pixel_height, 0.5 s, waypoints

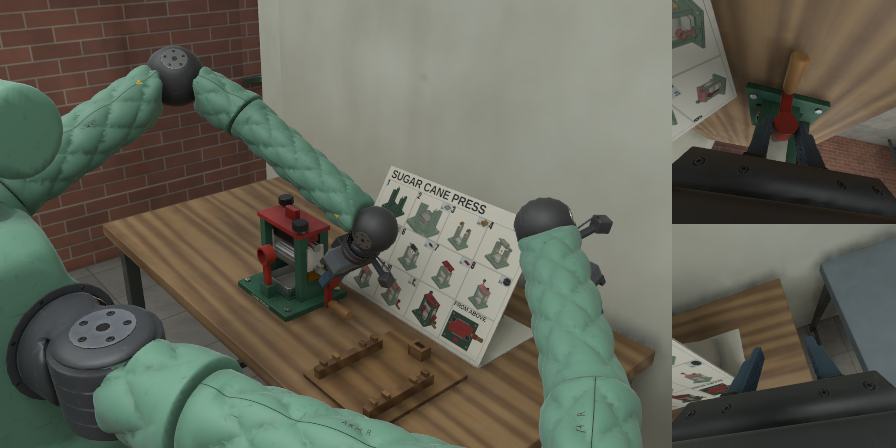R 406 579 928, 48 82 31, 55 0 -84, 58. L -10 687 1200, -40 78 48, -77 0 -64, 31. Base. Camera 784, 0 42 91, 100 0 0

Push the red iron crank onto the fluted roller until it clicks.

R578301205 L331276095500500500469 B500500500
